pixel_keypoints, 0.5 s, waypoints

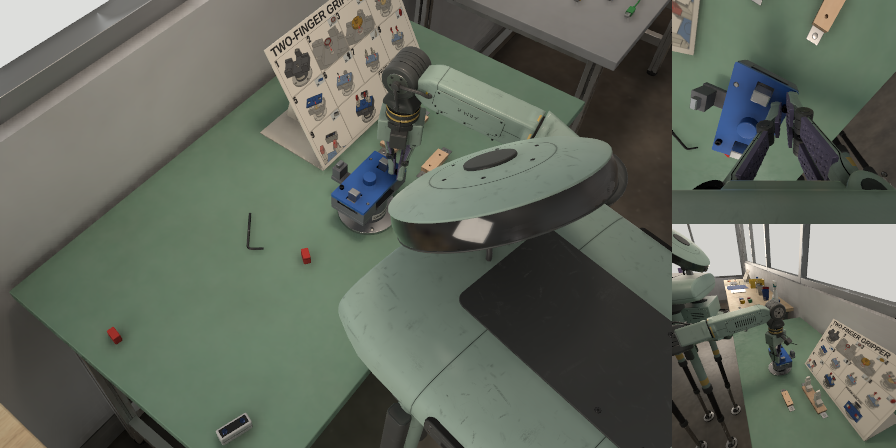R 124 -117 1398, 0 60 80, 98 16 -12, 6. Base. Camera 1173, 0 -60 -80

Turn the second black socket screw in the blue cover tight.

R564349500557404506562420495 B500500500
